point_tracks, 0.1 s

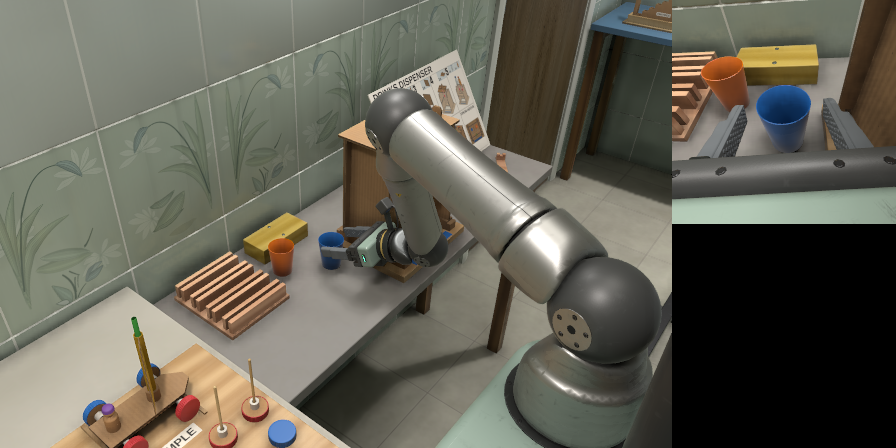R 6 38 1346, -77 -3 64, 57 -48 67, 76. Base. Camera 881, 0 -82 -58
0: (383.3, 243.5, 1.270)
1: (324.8, 252.0, 1.314)
2: (349.9, 230.0, 1.378)
base: (0.000, 0.000, 0.000)

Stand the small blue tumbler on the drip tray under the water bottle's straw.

0: (376.6, 246.3, 1.284)
1: (319.1, 254.7, 1.329)
2: (344.2, 232.8, 1.393)
